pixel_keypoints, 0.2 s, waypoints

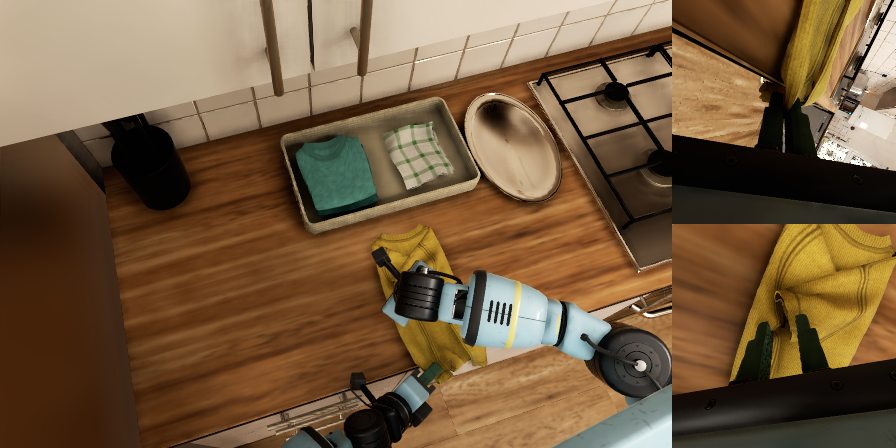R 134 130 1027, 1 8 100, 59 -80 6, 24. L 185 281 997, 64 -33 69, 36 -67 -65, 5. Base. Camera 1944, 1 -42 -91

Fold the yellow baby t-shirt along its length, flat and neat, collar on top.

R582595490565611489579580492 L561771500597714502593721498
